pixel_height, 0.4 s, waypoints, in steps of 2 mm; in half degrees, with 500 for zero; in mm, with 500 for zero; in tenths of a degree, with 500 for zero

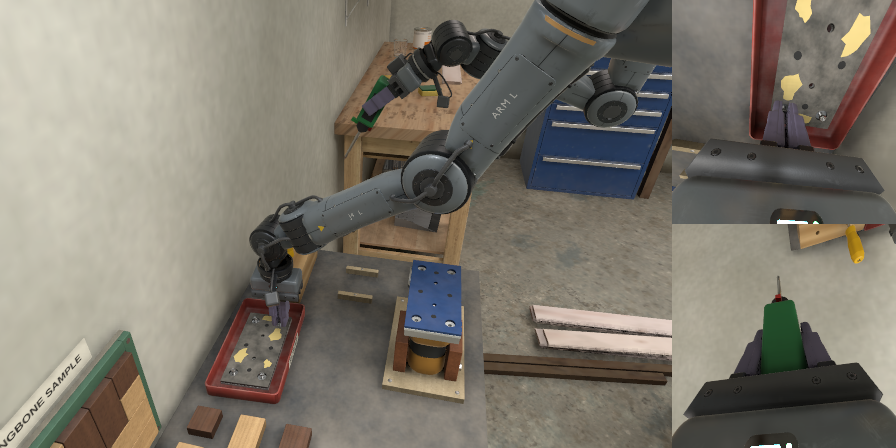R 83 349 1030, -72 66 20, -27 0 -96, 46. L -117 712 727, 0 100 0, -99 0 15, 8. Base. Camera 1564, 0 55 84, 100 0 0

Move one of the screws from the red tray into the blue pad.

R372102608500500500490 L283301449500500500492 B500500500
